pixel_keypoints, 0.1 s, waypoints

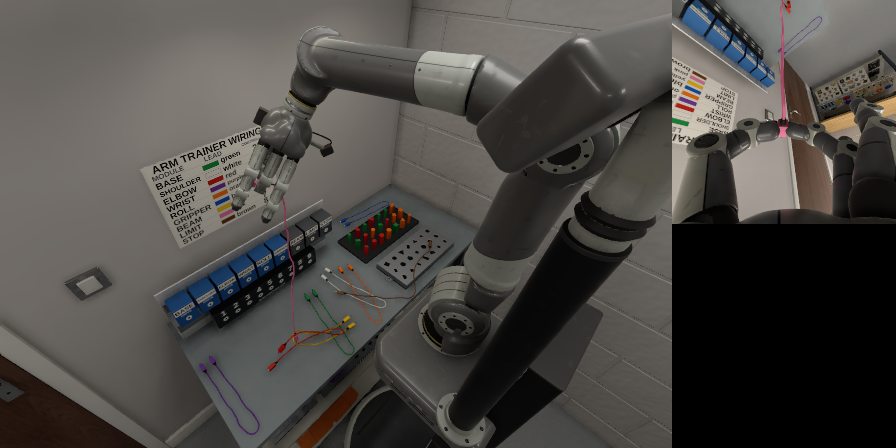R -165 -86 685, -51 72 47, 7 57 -82, 6, tips 0 -17 157, 30 95 176, 0 12 160, -30 94 177. Base. Camera 1084, -2 -74 -67

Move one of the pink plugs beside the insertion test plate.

R454366515431430515430437523t500513493i500496502m500478487r500497501
